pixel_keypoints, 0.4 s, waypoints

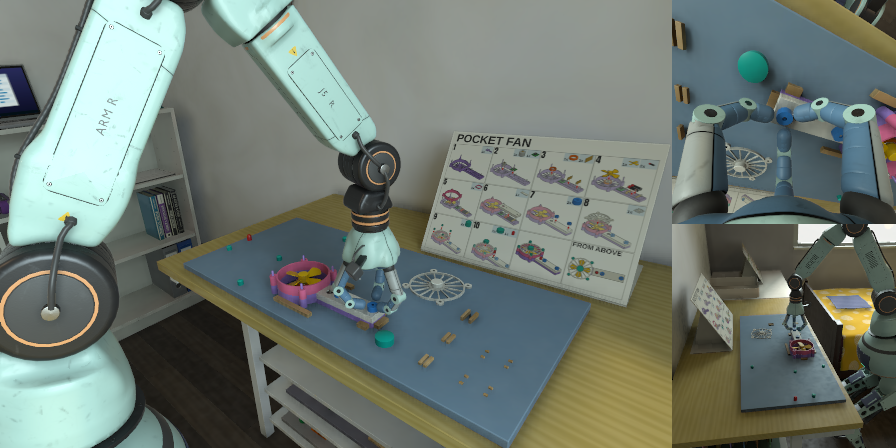R 64 141 706, 6 93 37, -64 -25 73, 26, tips 0 -21 133, 18 10 133, -18 11 133. Base. Camera 441, -6 -93 -37

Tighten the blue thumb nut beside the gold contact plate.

R534527501550619526521622476t500500500i500500500m500500500 B500500500
